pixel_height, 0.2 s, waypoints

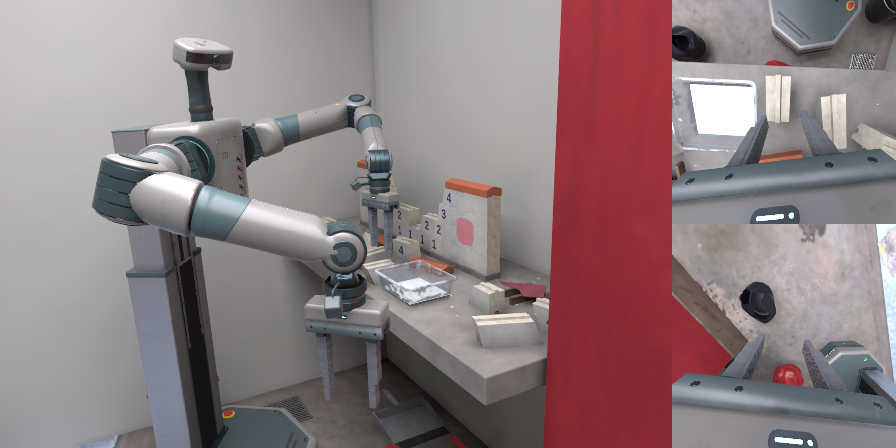R -5 493 768, 0 100 0, -93 0 36, 67. L 112 475 1560, -2 100 -4, -57 3 82, 57. Base. Camera 592, -2 25 97, 100 6 0

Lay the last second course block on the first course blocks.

R350393100500499500500 L377249105505520498500 B500500500
